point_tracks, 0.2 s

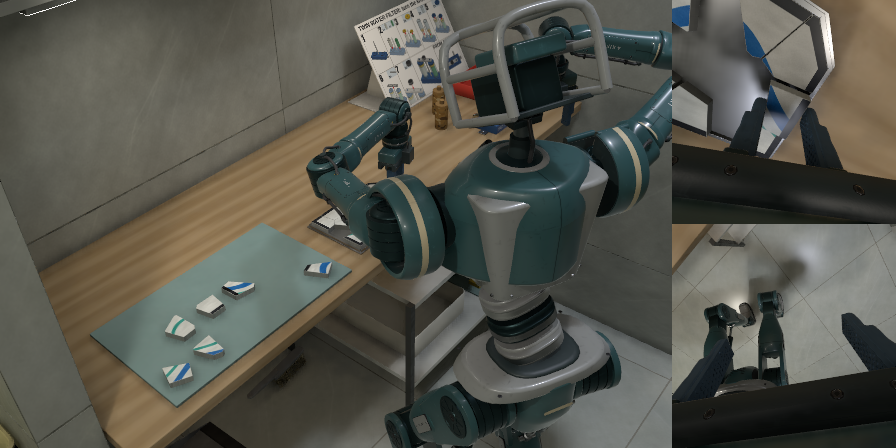R 460 -218 1550, 6 80 59, 93 -26 27, 110. L 154 -102 1801, 6 81 59, 45 -55 71, 36. Base. Camera 1033, -6 -80 -59
0: (548.8, 74.2, 1.479)
1: (517.1, 131.2, 1.533)
2: (566.7, 118.0, 1.567)
10: (394.1, 142.8, 1.731)
11: (398.8, 178.1, 1.821)
12: (390.4, 189.0, 1.781)
base: (0.000, 0.000, 0.000)

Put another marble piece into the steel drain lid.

0: (548.7, 74.2, 1.479)
1: (517.0, 131.2, 1.533)
2: (566.7, 118.0, 1.567)
10: (394.0, 145.8, 1.737)
11: (398.3, 181.4, 1.824)
12: (390.8, 191.2, 1.789)
